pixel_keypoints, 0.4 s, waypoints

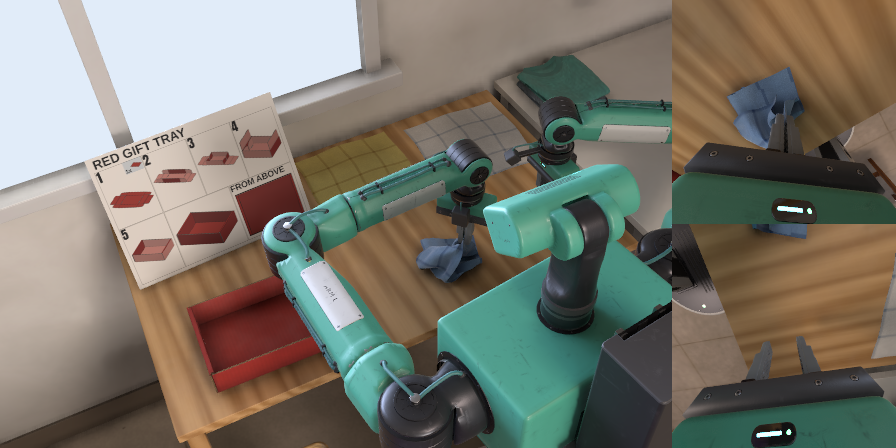R 444 -53 1619, 9 69 72, -39 -64 66, 37. L 269 27 1610, 9 68 72, 90 26 -36, 2. Base. Camera 2040, -9 -68 -72

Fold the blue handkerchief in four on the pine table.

R716397500 L616452493619514495611514492 B500500501
